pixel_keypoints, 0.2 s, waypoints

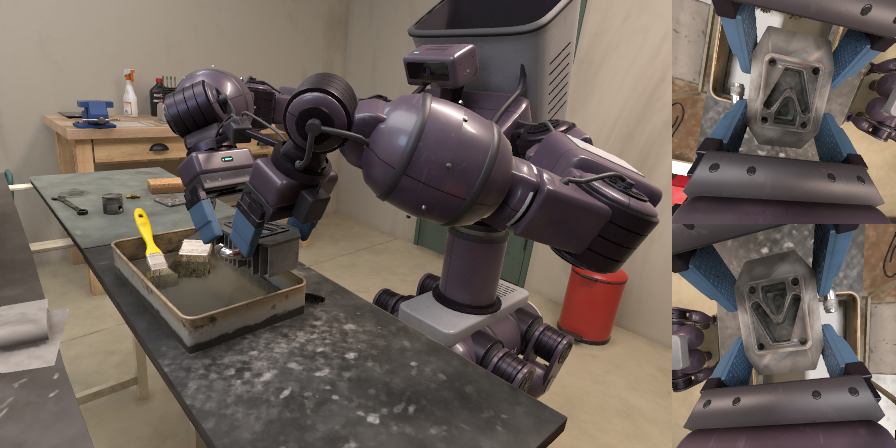R -133 1 614, 37 93 -8, -67 20 -72, 82. L -80 11 567, -38 74 55, 67 -19 71, 82. Camera 326, 7 -95 -31

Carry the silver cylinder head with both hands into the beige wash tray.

R351387541403493521343509547 L421403522428506512366524539
